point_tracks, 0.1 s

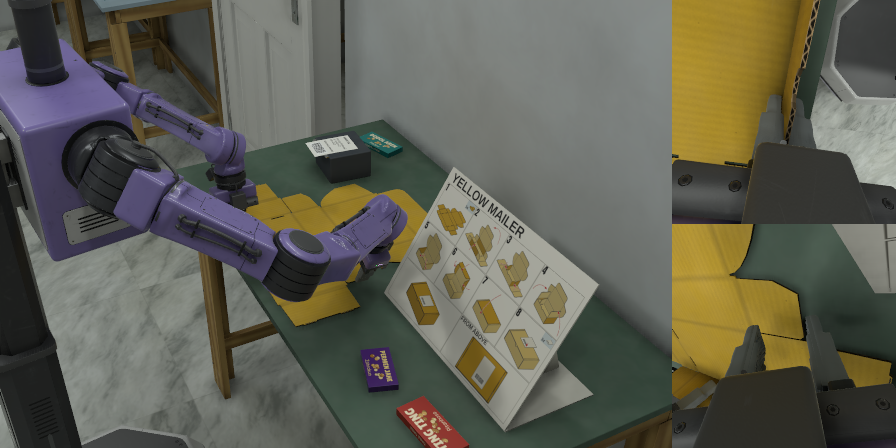R 46 88 1748, -20 46 86, 37 85 -37, 40. L -213 29 1862, 11 92 37, -91 25 -34, 7. Base. Camera 1091, -1 -83 -56
0: (370.6, 239.6, 1.644)
1: (351.8, 252.9, 1.759)
2: (362.6, 277.9, 1.736)
10: (230.8, 185.6, 1.818)
11: (233.6, 237.7, 1.858)
12: (245.1, 234.7, 1.867)
base: (0.000, 0.000, 0.000)

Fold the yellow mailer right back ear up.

0: (369.0, 243.0, 1.657)
1: (349.6, 254.2, 1.774)
2: (362.0, 282.9, 1.748)
10: (229.4, 182.3, 1.825)
11: (234.7, 235.1, 1.858)
12: (243.2, 232.8, 1.865)
